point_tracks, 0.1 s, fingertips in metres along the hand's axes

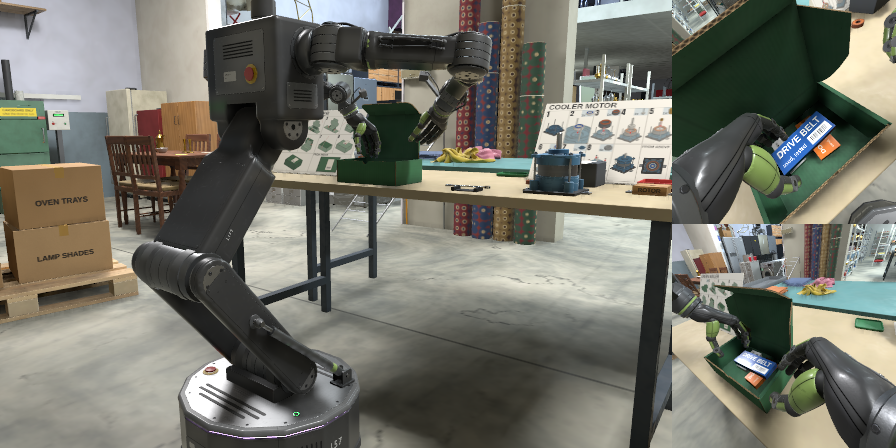R 248 -276 1643, -59 66 46, 41 -24 88, 35, tips 15 21 125, 21 71 125, 4 71 125, -12 72 122, -28 74 109. L 109 -253 1813, 2 100 -8, -80 -3 -60, 63, tips 15 -11 124, 21 -83 126, 4 -95 126, -12 -88 122, -27 -84 109. Base. Camera 968, -1 -98 -18
0: (439.3, 106.8, 1.588)
1: (410.9, 136.7, 1.619)
2: (415.7, 135.0, 1.667)
3 thumb: (0.015, 0.021, 0.125)
4 index: (0.021, 0.071, 0.125)
5 middle: (0.004, 0.071, 0.125)
6 ring: (-0.012, 0.072, 0.122)
7 little: (-0.028, 0.074, 0.109)
10: (365.6, 116.9, 1.823)
11: (357.1, 149.2, 1.788)
12: (375.4, 152.0, 1.838)
13 thumb: (0.015, -0.011, 0.124)
14 index: (0.021, -0.083, 0.126)
15 middle: (0.004, -0.095, 0.126)
16 ring: (-0.012, -0.088, 0.122)
17 little: (-0.027, -0.084, 0.109)
base: (0.000, 0.000, 0.000)

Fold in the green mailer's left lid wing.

0: (424.6, 103.9, 1.599)
1: (400.8, 136.9, 1.625)
2: (405.1, 136.0, 1.668)
3 thumb: (0.015, 0.025, 0.125)
4 index: (0.021, 0.067, 0.125)
5 middle: (0.004, 0.067, 0.125)
6 ring: (-0.012, 0.067, 0.122)
7 little: (-0.028, 0.069, 0.109)
10: (354.3, 108.0, 1.823)
11: (348.0, 141.1, 1.792)
12: (366.3, 142.3, 1.838)
13 thumb: (0.015, -0.009, 0.124)
14 index: (0.021, -0.084, 0.126)
15 middle: (0.004, -0.085, 0.125)
16 ring: (-0.012, -0.085, 0.122)
17 little: (-0.028, -0.087, 0.109)
